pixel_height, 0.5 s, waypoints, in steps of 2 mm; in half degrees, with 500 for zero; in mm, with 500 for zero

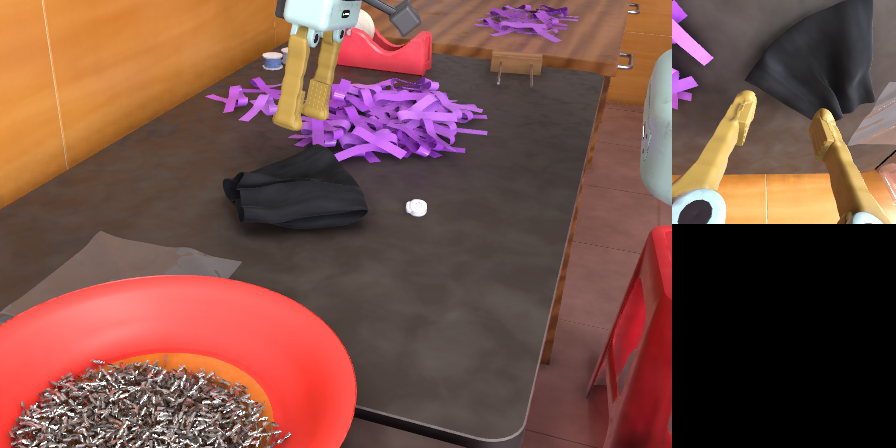R -28 275 780, -19 98 -9, -40 -16 -90, 52. Camera 1026, 1 47 88, 100 -2 0

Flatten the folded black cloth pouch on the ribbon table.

R281111377509460509500
